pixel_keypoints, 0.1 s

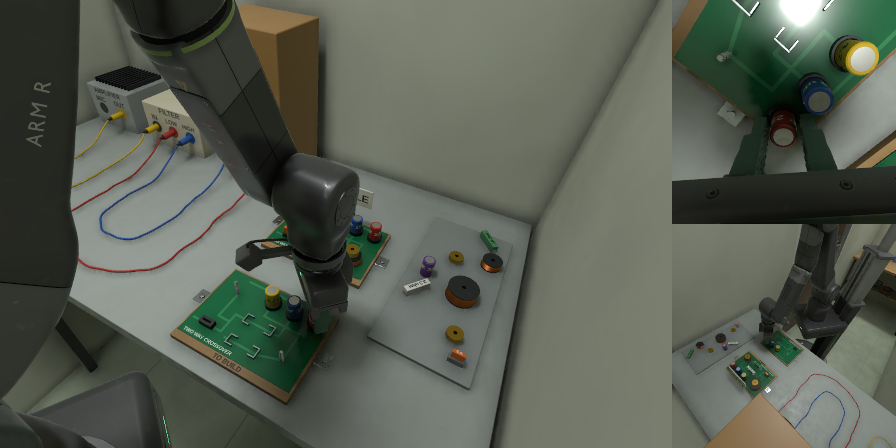R -28 136 557, -5 75 66, -32 -64 70, 28. Base. Camera 1310, 5 -75 -66

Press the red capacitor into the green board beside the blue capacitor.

R481552498485657494475612503 B500500500
